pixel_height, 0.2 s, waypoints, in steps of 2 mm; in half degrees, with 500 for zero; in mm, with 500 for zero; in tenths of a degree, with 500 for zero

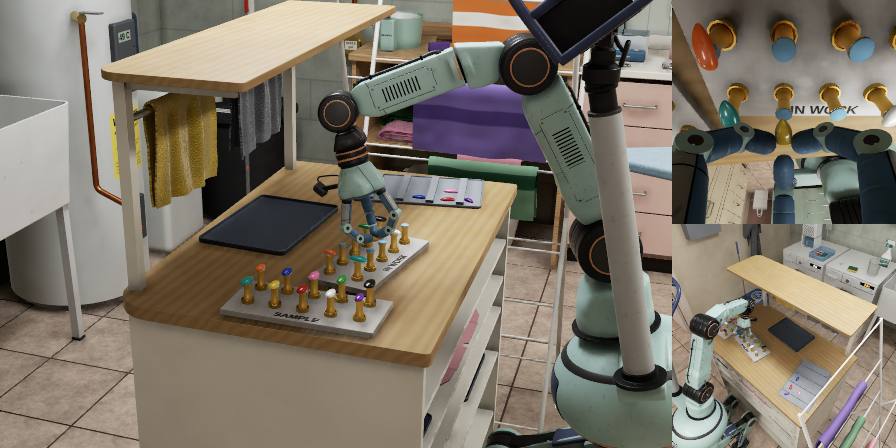R 80 670 1666, 29 94 -16, 83 -17 53, 14, tips 0 -16 133, 14 8 133, -12 7 131. Base. Camera 1600, 0 36 93, 100 0 0

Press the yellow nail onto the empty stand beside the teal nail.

R375238465500500500497t500502499i498497498m500500500
